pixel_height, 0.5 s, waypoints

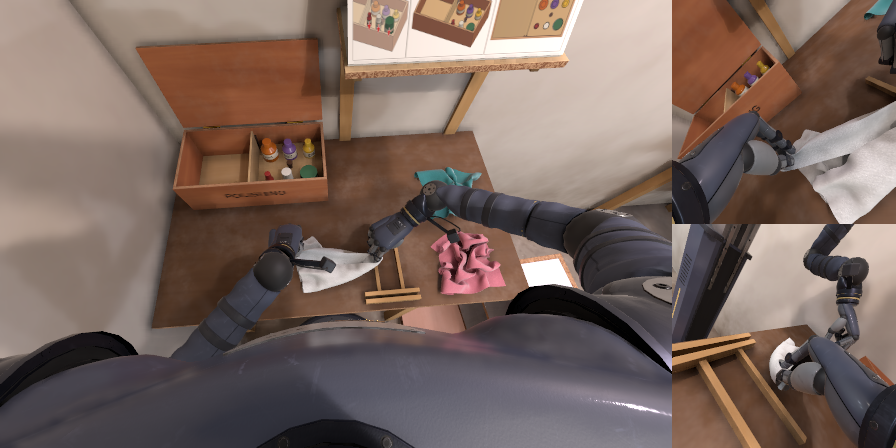R 112 729 233, -28 94 -19, -79 -34 -52, 0, tips 18 50 124, 27 54 127, 5 39 118, -10 42 56, -22 41 51. L -102 695 240, 0 100 3, 1 3 -100, 0, tips 15 -38 126, 24 -50 126, 6 -53 126, -10 -43 56, -22 -42 51. Base. Head -6 66. Camera 781, 0 91 41, 100 0 0

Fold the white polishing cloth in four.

R376254052500500500500t505543471i489472486m499492493r500500500l500500500 L296247093500501500500t501484495i498506498m500506497r500499500l501501501 B500500500
